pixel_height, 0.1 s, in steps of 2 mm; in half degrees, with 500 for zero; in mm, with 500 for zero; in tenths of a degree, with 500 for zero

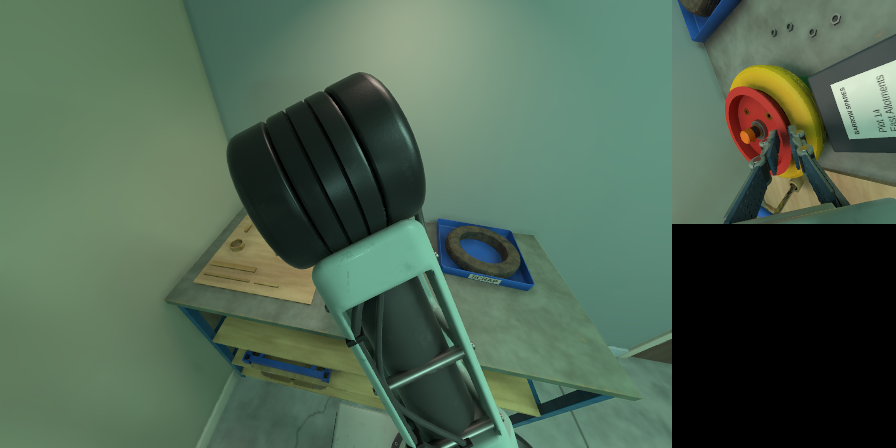R 83 578 494, 13 80 59, -16 60 -78, 18. Base. Camera 1593, 0 65 76, 100 0 0

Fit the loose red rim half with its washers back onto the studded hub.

R360257511500500500503 B500500500
